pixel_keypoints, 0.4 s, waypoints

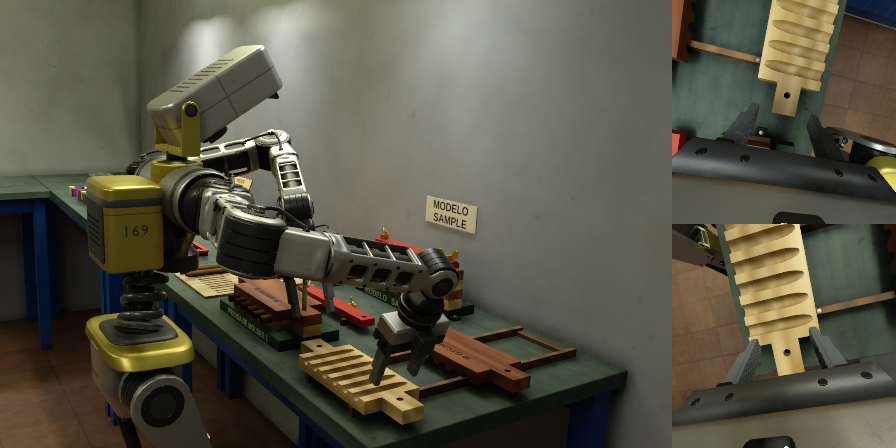R 99 248 1124, -24 83 51, 85 -8 52, 68. L -46 171 1352, 17 98 -14, -85 7 -52, 68. Base. Camera 1400, 3 -98 -19

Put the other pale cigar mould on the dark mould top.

R592650471547742471590725473 L469562490
